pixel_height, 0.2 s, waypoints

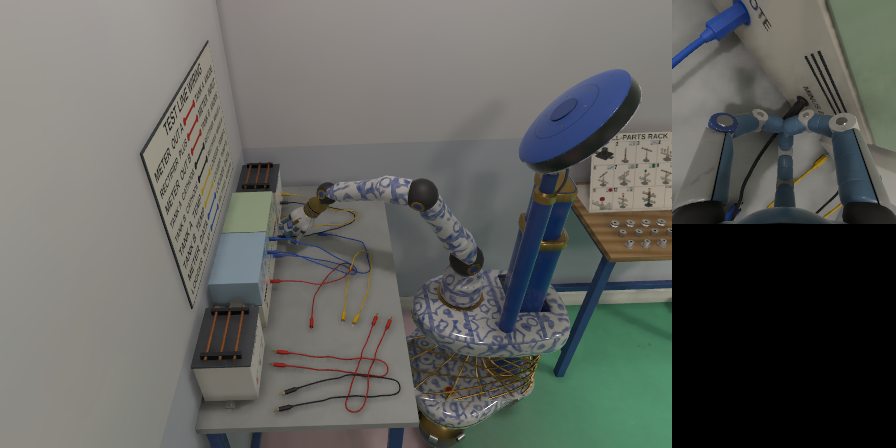R -213 1098 1300, -62 78 6, -31 -32 90, 0, tips 0 -9 133, 6 3 130, -7 6 133. Base. Camera 1134, -2 63 78, 100 3 0

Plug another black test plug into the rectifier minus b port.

R283236036500500500499t500511493i490495492m515490487 B500500500
